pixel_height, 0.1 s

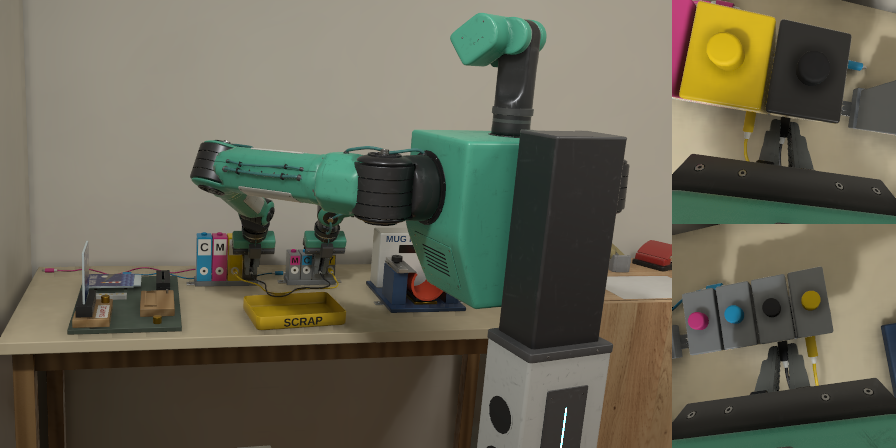R -12 583 1994, -10 91 40, 97 0 23, 11. L -201 583 1950, -9 91 41, 97 -1 23, 10. Base. Camera 637, 1 22 98, 100 -6 0

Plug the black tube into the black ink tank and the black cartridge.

R319268054500500500511 L250269053501500500512 B500500500
